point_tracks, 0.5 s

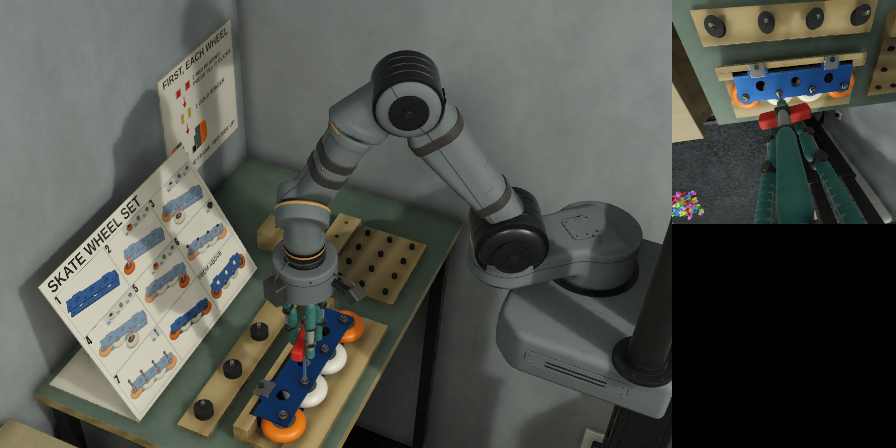R -48 192 1524, 0 73 68, -22 -67 71, 30. Base. Camera 1304, 1 -75 -66
0: (304.7, 289.6, 1.442)
1: (309.1, 350.6, 1.506)
2: (303.2, 327.8, 1.541)
base: (0.000, 0.000, 0.000)

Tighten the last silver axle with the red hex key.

0: (317.2, 258.7, 1.457)
1: (319.2, 313.9, 1.531)
2: (315.4, 305.5, 1.545)
